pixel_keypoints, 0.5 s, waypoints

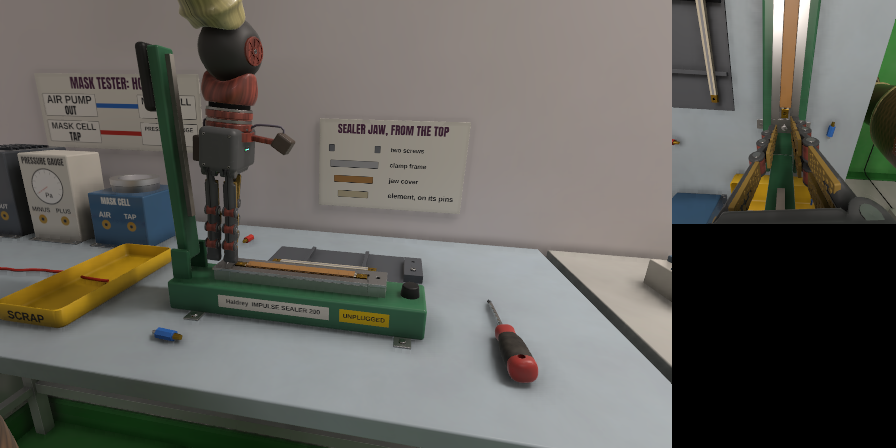R -170 32 564, -11 95 31, -9 30 -95, 22. Base. Camera 296, 3 -96 -29

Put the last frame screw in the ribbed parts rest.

R393423506394532487390540524 B500500500
